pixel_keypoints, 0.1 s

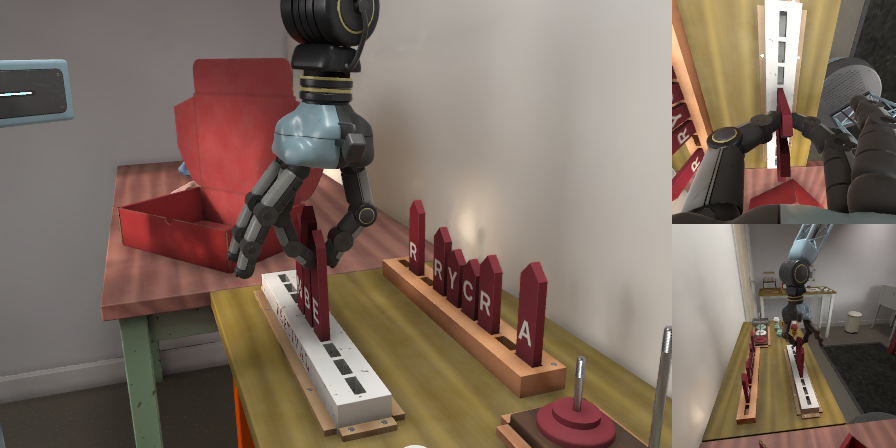R -21 31 745, -5 97 25, -95 3 -31, 5, tips 0 -14 175, 30 95 176, 0 14 177, -30 94 177. Base. Camera 385, -3 -96 -28

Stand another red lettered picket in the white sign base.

R487390500490537499474538501t500519490i500500500m500469483r500500500 B500500500
